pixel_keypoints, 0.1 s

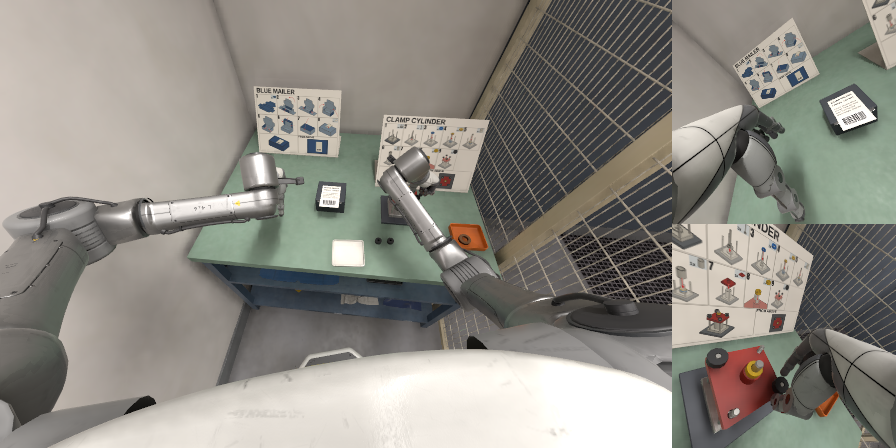R 299 -104 829, 0 58 82, 86 -41 29, 18, tips 15 27 134, 17 74 135, 7 48 78, -11 43 71. L -173 -86 732, 0 58 81, 16 80 -57, 104, tips 9 10 133, 25 -112 135, 6 -113 135, -11 -113 131. Base. Camera 755, 0 -58 -82

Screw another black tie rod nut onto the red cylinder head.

R590419500577459500581454500t500499500i500500499m500500502r500500500 L438417500
